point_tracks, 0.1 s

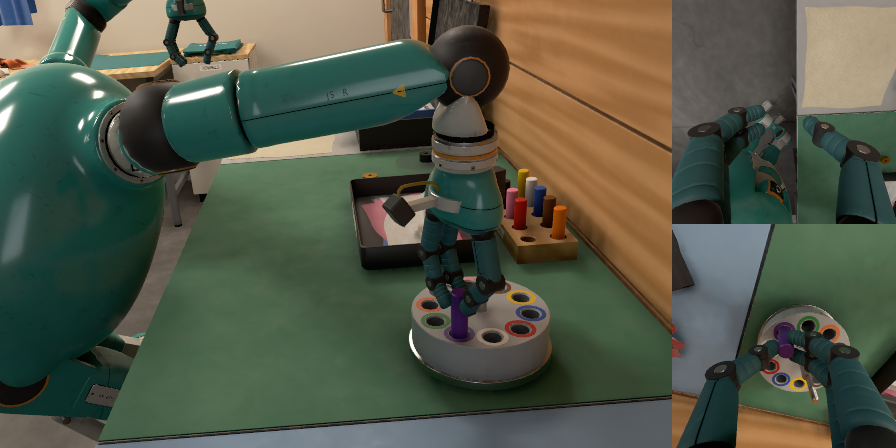R 129 75 636, 7 90 43, -45 -36 82, 7, tips 0 -13 145, 12 11 146, -12 11 146. L -333 -389 1441, 7 91 41, 99 -4 -9, 42, tips 0 30 146, 12 -29 147, -12 -29 146. Base. Camera 433, -7 -91 -40
0: (462.5, 188.6, 0.584)
1: (468.0, 301.4, 0.625)
2: (451.8, 289.4, 0.647)
3: (0.000, -0.013, 0.145)
4: (0.012, 0.011, 0.146)
5: (-0.012, 0.011, 0.146)
10: (184.2, 3.3, 1.392)
11: (206.0, 56.4, 1.438)
12: (180.4, 58.1, 1.444)
13: (0.000, 0.030, 0.146)
14: (0.012, -0.029, 0.147)
15: (-0.012, -0.029, 0.146)
base: (0.000, 0.000, 0.000)

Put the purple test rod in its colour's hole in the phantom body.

0: (462.5, 192.0, 0.586)
1: (465.7, 302.7, 0.629)
2: (453.8, 293.9, 0.646)
3: (0.000, -0.002, 0.140)
4: (0.012, 0.003, 0.143)
5: (-0.012, 0.001, 0.141)
10: (184.2, 3.4, 1.392)
11: (206.0, 56.4, 1.438)
12: (180.4, 58.1, 1.444)
